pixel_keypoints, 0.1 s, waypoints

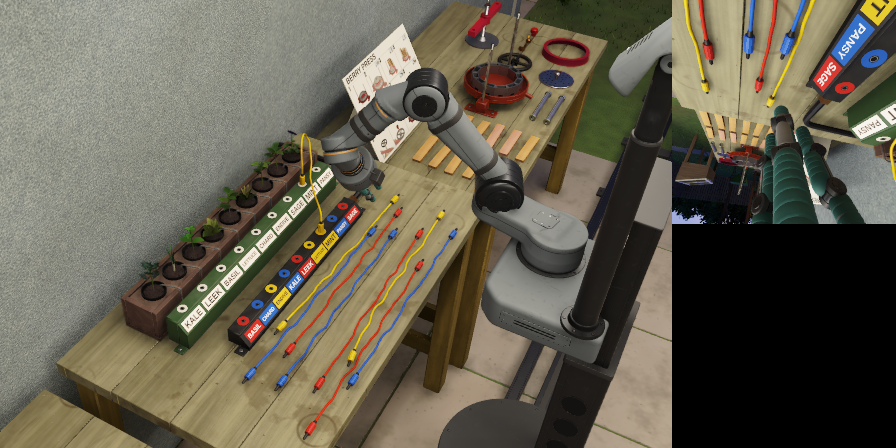R 91 -86 2060, 28 28 92, -80 60 6, 26. Base. Camera 1417, 3 -75 -66

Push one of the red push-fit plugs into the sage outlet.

R527465514548459512539481514 B500500500
